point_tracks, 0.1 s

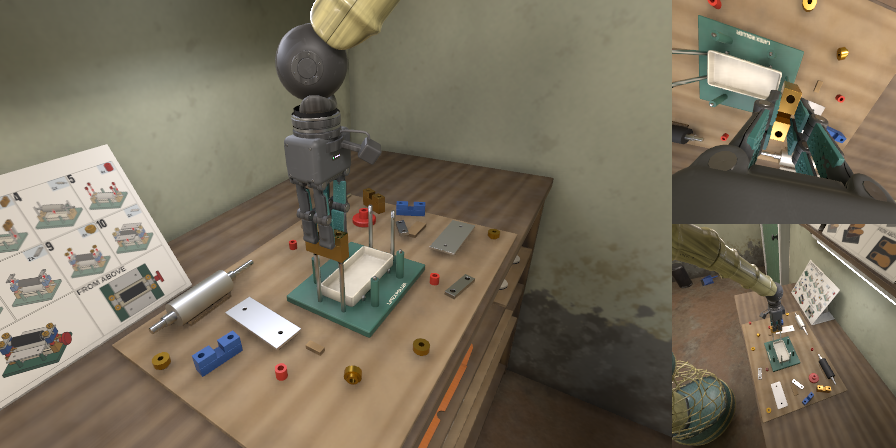R -16 8 588, 6 87 48, -57 42 -70, 20. Base. Camera 464, -5 -87 -48
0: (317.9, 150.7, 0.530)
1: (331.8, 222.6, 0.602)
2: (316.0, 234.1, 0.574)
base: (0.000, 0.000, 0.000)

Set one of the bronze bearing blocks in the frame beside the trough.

0: (319.7, 163.0, 0.538)
1: (331.2, 233.9, 0.606)
2: (319.6, 242.8, 0.585)
